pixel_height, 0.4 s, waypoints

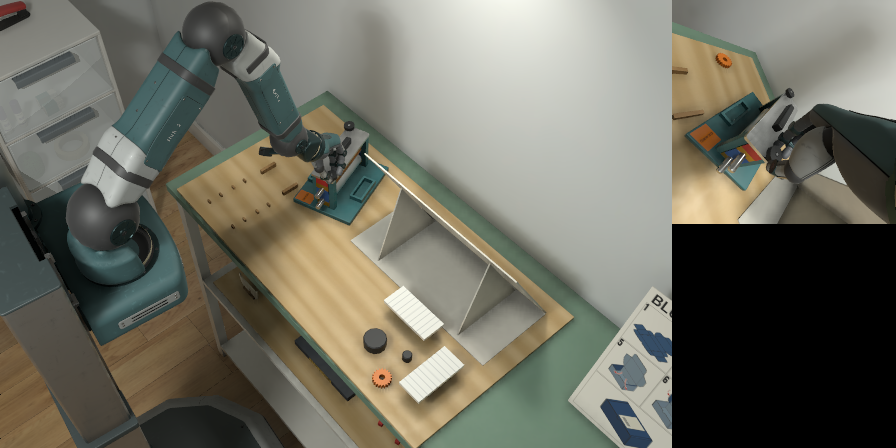R -38 1323 1194, 21 97 -9, 46 -2 89, 16, tips 16 27 124, 22 61 127, 4 55 124. Base. Camera 1467, -2 78 62, 100 2 0

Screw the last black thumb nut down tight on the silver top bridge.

R330173140499500501485t502533486i498472487m501491496 B500500500
